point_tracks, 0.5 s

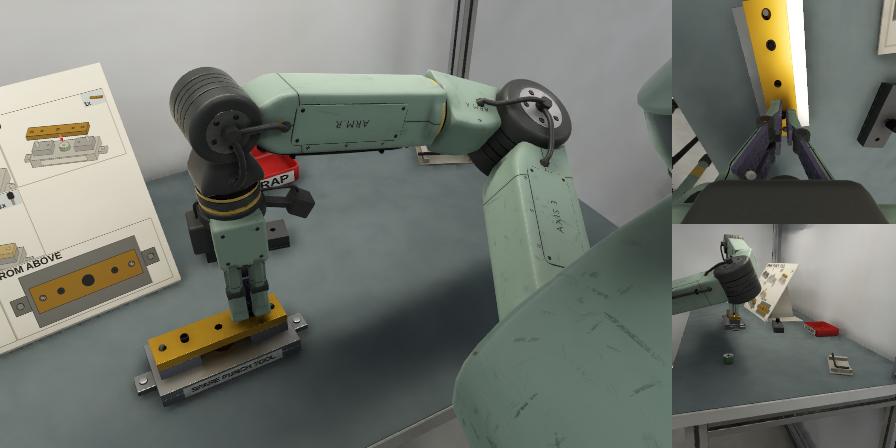R -102 89 702, 3 77 64, -32 -60 73, 4. Base. Camera 587, -2 -77 -64
0: (233.2, 220.6, 0.625)
1: (249.4, 307.1, 0.693)
2: (244.9, 292.6, 0.711)
base: (0.000, 0.000, 0.000)

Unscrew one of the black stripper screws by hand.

0: (232.5, 220.4, 0.624)
1: (250.4, 311.6, 0.687)
2: (242.8, 288.1, 0.716)
